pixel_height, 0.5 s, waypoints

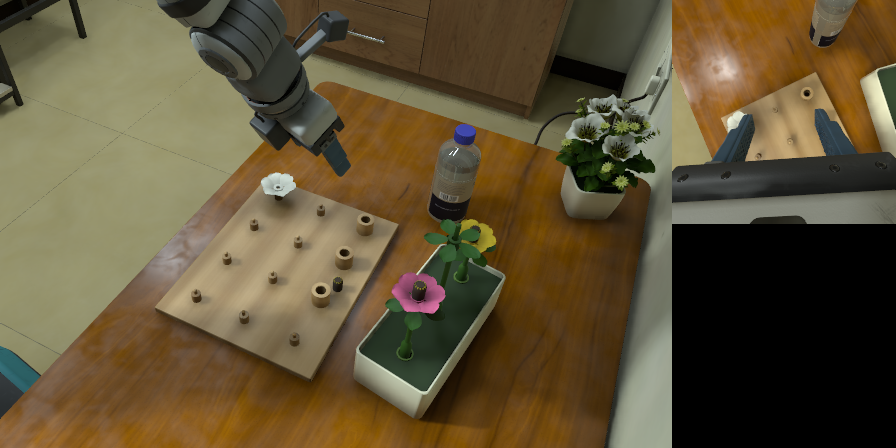R 0 474 584, 35 88 33, 69 1 -73, 66. Camera 631, 3 72 69, 100 -4 0

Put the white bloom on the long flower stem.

R276168068503487497500
